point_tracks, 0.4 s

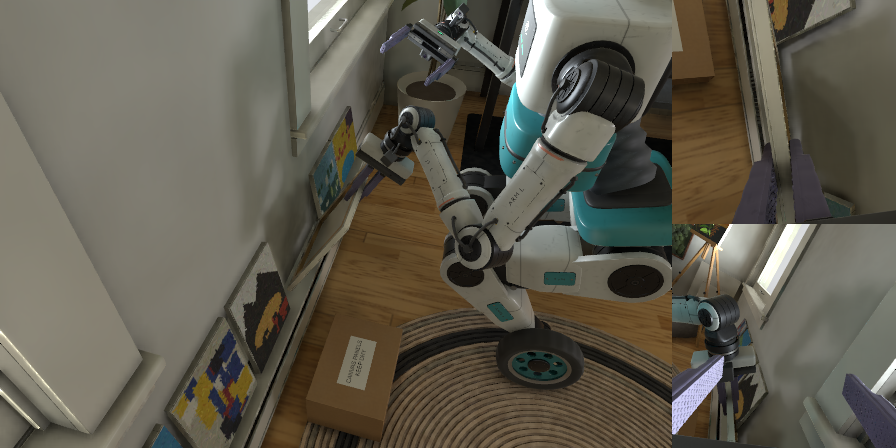R 176 -397 1106, -60 59 -54, -76 -63 14, 128. L 42 -66 1116, -50 59 63, -83 -53 -17, 13. Camera 1148, 0 -74 -67
0: (429.6, 44.2, 1.172)
1: (429.9, 80.0, 1.096)
2: (383.1, 45.1, 1.117)
10: (379.1, 164.3, 1.040)
11: (346.5, 193.0, 1.113)
12: (357.5, 200.2, 1.118)

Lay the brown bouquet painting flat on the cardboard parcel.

0: (429.6, 44.2, 1.172)
1: (430.0, 80.0, 1.096)
2: (383.1, 45.1, 1.117)
10: (379.5, 162.3, 1.035)
11: (348.6, 192.5, 1.109)
12: (355.2, 196.9, 1.113)
